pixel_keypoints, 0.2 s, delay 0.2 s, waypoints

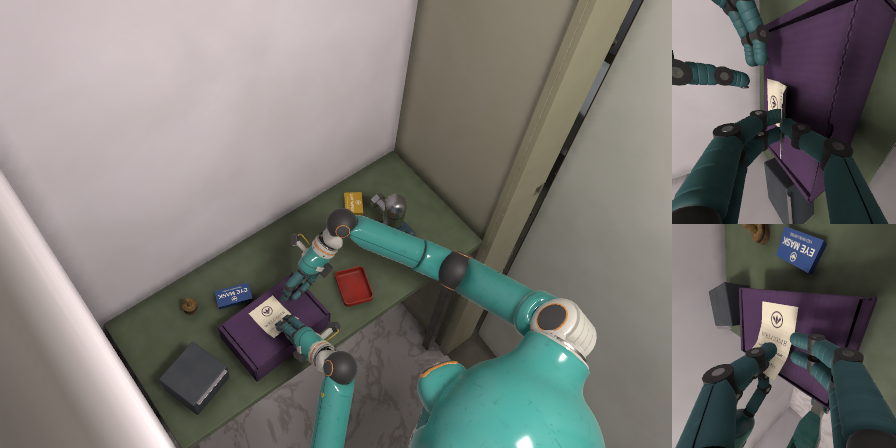R -112 169 1703, -54 73 43, 46 -17 87, 14, tips 0 -17 146, 12 15 146, -12 15 147. L -121 250 1675, -56 -24 79, 34 80 49, 0, tips 0 4 144, 12 -7 146, -12 -7 146. Base. Camera 1660, 3 -53 -85

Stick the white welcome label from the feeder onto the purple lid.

R478552501448608499457601503t500500500i500500500m500500500 L474682505451663507448654508t500480489i500520489m500523488 B500500500
